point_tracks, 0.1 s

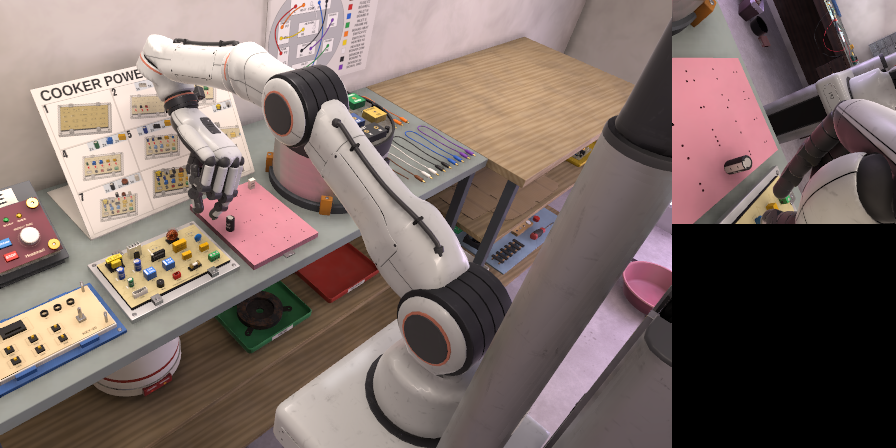R -260 -34 1098, -24 93 29, 91 32 -25, 4, tips 21 49 177, 22 85 178, 9 62 104, -14 58 92, -31 56 83. Base. Camera 780, 15 -76 -64
0: (216.6, 148.8, 1.063)
1: (200.9, 204.5, 1.101)
2: (210.9, 208.2, 1.095)
3: (0.021, 0.049, 0.177)
4: (0.022, 0.085, 0.178)
5: (0.009, 0.062, 0.104)
6: (-0.014, 0.058, 0.092)
7: (-0.031, 0.056, 0.083)
base: (0.000, 0.000, 0.000)

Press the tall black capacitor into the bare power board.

0: (223.8, 146.6, 1.074)
1: (211.4, 203.2, 1.110)
2: (222.3, 205.8, 1.107)
3: (0.022, 0.048, 0.177)
4: (0.022, 0.084, 0.178)
5: (0.009, 0.062, 0.105)
6: (-0.014, 0.057, 0.093)
7: (-0.030, 0.055, 0.085)
